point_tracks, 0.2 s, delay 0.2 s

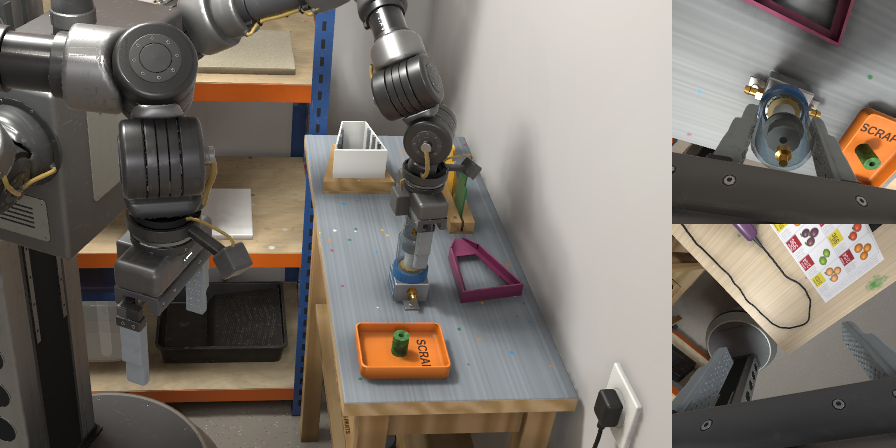R -171 113 956, -7 83 55, -35 50 -79, 110. L 124 41 1478, -7 83 55, 24 55 -80, 51. Base. Camera 926, 7 -83 -55
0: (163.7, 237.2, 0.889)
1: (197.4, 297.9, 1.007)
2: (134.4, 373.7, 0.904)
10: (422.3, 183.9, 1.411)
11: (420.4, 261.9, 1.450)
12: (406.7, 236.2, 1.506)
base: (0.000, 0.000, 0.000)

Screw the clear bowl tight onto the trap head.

0: (163.2, 236.9, 0.889)
1: (197.0, 297.7, 1.007)
2: (134.0, 373.5, 0.904)
10: (421.8, 183.5, 1.411)
11: (421.1, 264.0, 1.444)
12: (405.0, 233.6, 1.510)
base: (0.000, 0.000, -0.001)
